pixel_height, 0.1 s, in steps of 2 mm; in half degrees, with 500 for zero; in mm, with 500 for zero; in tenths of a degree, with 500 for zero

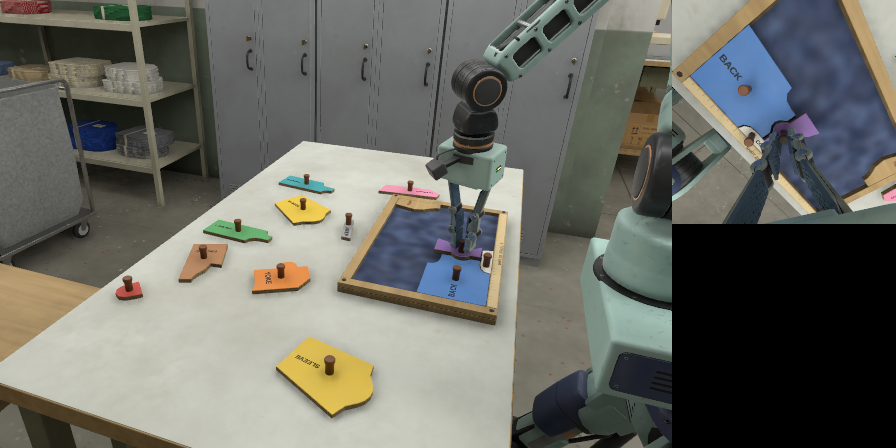R 241 431 809, 8 99 10, -77 0 64, 13. Base. Camera 1335, 1 45 89, 100 -2 0

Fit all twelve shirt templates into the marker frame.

R463240449500500500487 B500500500
